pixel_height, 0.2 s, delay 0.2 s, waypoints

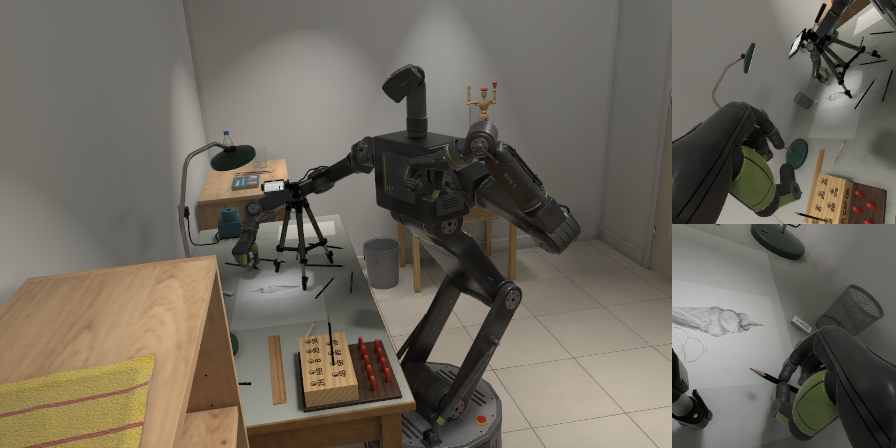R -373 806 1788, 13 98 -13, -44 -6 -90, 0, tips 18 35 106, 20 50 108, 7 45 64, -10 41 58, -22 41 52. L 163 410 1266, -40 92 3, 67 31 -68, 9, tips 18 -29 106, 18 -64 108, 7 -44 74, -10 -40 66, -21 -39 60. Base. Camera 837, -3 34 94, 100 8 0

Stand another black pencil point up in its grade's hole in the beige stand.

R258257060490501495501t501510495i502488492m500500499r500501499l500500499 L415196428500500500501t500500500i500500500m500500500r500500500l500500500 B500500500
